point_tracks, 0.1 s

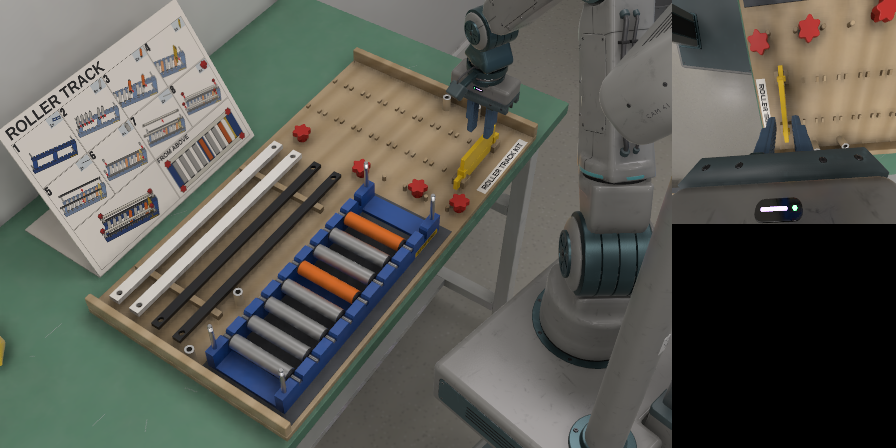R 257 -172 1673, 4 65 76, -81 -43 41, 22. Base. Camera 2088, -4 -65 -76
0: (485.2, 74.1, 1.582)
1: (489.7, 130.8, 1.665)
2: (469.2, 121.7, 1.682)
base: (0.000, 0.000, 0.000)

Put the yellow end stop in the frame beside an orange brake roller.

0: (483.5, 87.9, 1.605)
1: (488.1, 143.2, 1.687)
2: (467.9, 134.1, 1.704)
